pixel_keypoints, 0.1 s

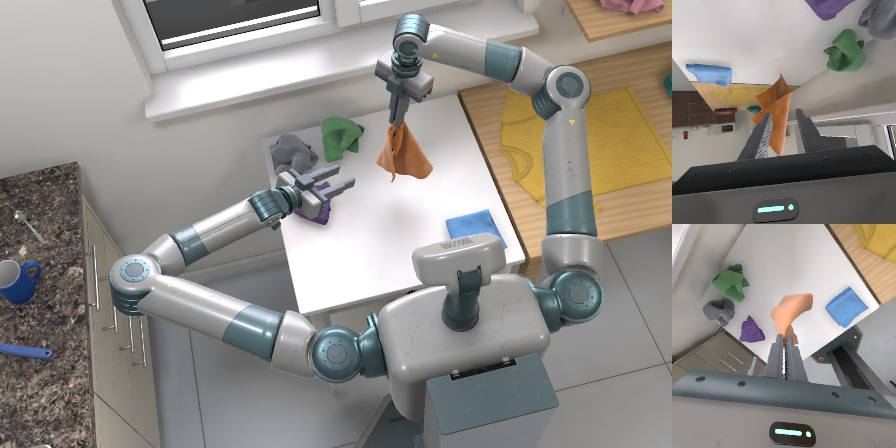R 145 -251 1791, -5 56 83, 76 56 -33, 5. L 16 -118 1861, 70 -33 64, -68 -60 43, 45. Base. Camera 2536, -8 -52 -85

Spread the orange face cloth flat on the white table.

R566289500556339500564346500 L471449500 B500500500
